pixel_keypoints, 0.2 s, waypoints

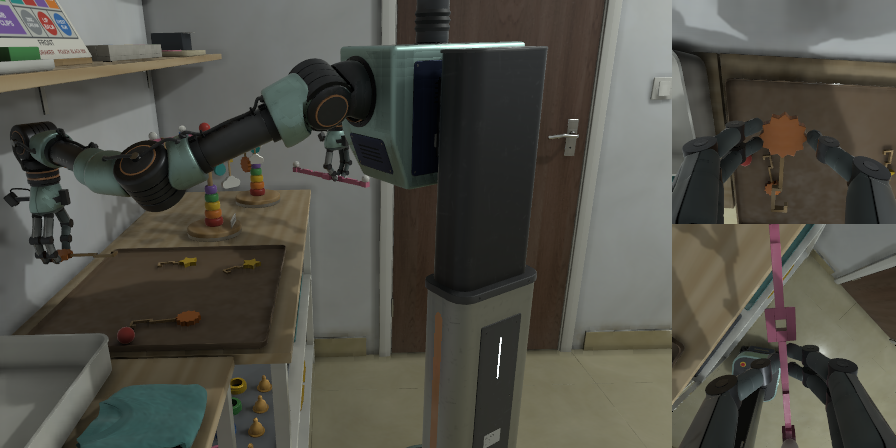R 5 -154 1668, 3 94 34, 71 -25 65, 2, tips 0 -10 145, 12 9 146, -12 9 146. L -588 57 1107, 2 95 30, -2 -30 95, 47, tips 0 33 145, 12 -31 147, -12 -31 147. Base. Camera 1390, -2 -94 -33

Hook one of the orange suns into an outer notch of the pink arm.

R500371501499428503502426499t500523488i500479489m500480490 L214456501230532494218544507t500493499i500505499m500505499 B508470500
